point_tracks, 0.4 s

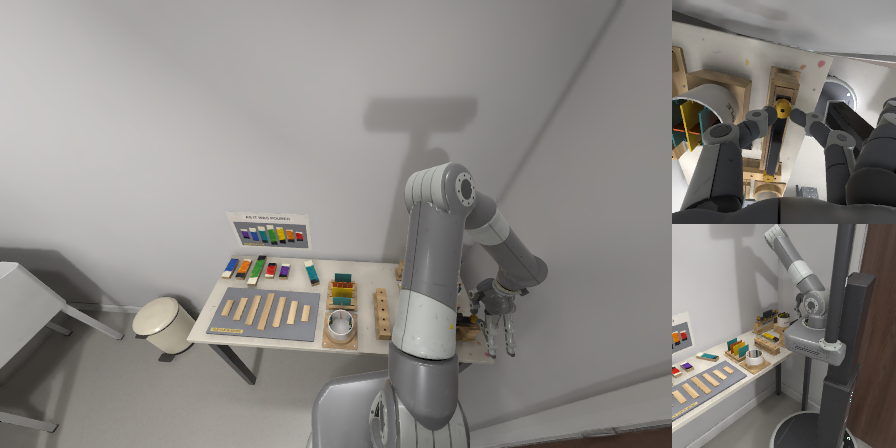R 502 323 791, 0 74 67, 7 67 -74, 16, tips 0 -21 176, 30 125 157, 0 18 178, -30 125 157. Base. Camera 923, 0 -74 -67
0: (493.1, 296.7, 0.710)
1: (474.4, 309.5, 0.804)
2: (479.9, 319.4, 0.778)
3: (0.000, -0.021, 0.176)
4: (0.030, 0.125, 0.157)
5: (0.000, 0.018, 0.178)
6: (-0.030, 0.125, 0.157)
base: (0.000, 0.000, 0.000)

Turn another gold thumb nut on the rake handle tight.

0: (491.7, 298.3, 0.718)
1: (472.9, 310.8, 0.811)
2: (479.1, 320.7, 0.785)
3: (0.000, -0.021, 0.177)
4: (0.030, 0.126, 0.156)
5: (0.000, 0.019, 0.179)
